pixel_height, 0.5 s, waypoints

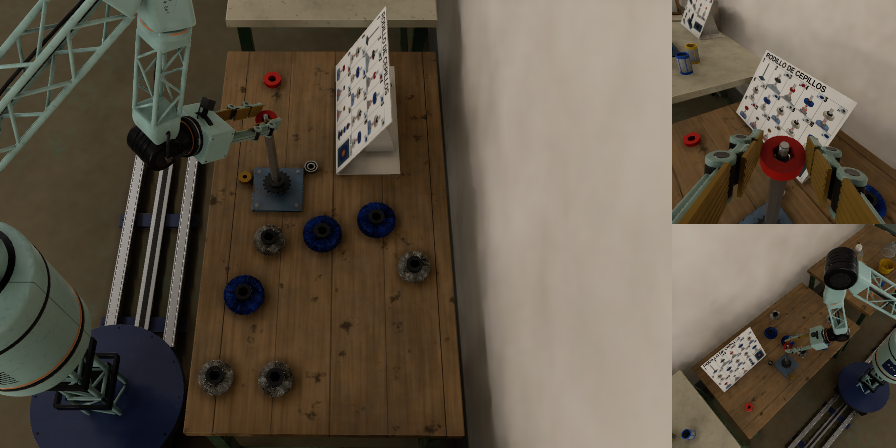R -198 1351 1024, 59 53 60, 71 0 -70, 54. Base. Camera 1712, -1 88 47, 100 1 0

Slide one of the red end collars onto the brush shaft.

R269159172500500501491
